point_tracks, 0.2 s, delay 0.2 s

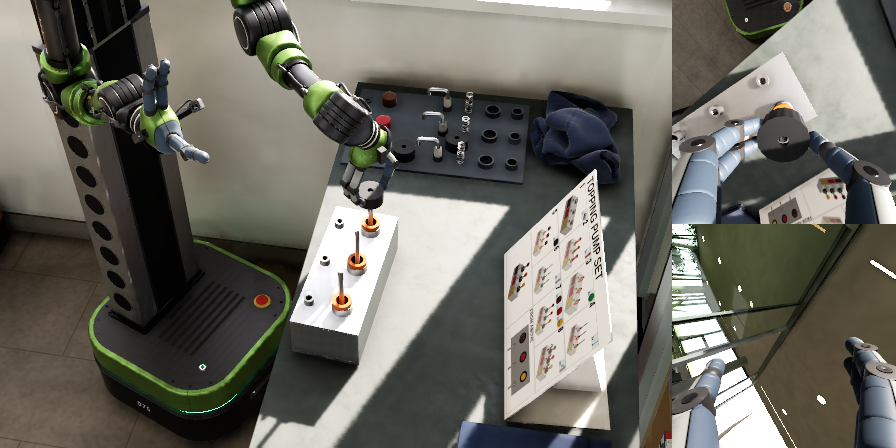R -237 -167 1467, 41 -9 -91, -44 -89 -11, 126, tips 0 -75 146, 12 74 147, -12 74 147. L 69 -67 1939, 3 70 71, 79 -45 41, 45, tips 0 32 145, 12 -31 146, -12 -31 146. Base. Camera 1551, -3 -70 -71
0: (158.6, 126.6, 1.576)
1: (200.3, 156.0, 1.475)
2: (156.3, 68.6, 1.458)
3: (0.000, -0.075, 0.146)
4: (0.012, 0.074, 0.147)
5: (-0.012, 0.074, 0.147)
10: (369.3, 143.9, 1.854)
11: (382.1, 182.6, 1.953)
12: (356.6, 196.8, 1.926)
13: (0.000, 0.032, 0.145)
14: (0.012, -0.031, 0.146)
15: (-0.012, -0.031, 0.146)
base: (0.000, 0.000, 0.000)

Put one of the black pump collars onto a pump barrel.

0: (158.9, 127.5, 1.575)
1: (200.5, 157.0, 1.475)
2: (156.6, 69.5, 1.458)
10: (370.5, 170.6, 1.897)
11: (372.6, 205.3, 2.000)
12: (368.8, 222.6, 1.966)
13: (0.000, 0.014, 0.141)
14: (0.012, -0.017, 0.142)
15: (-0.012, -0.017, 0.143)
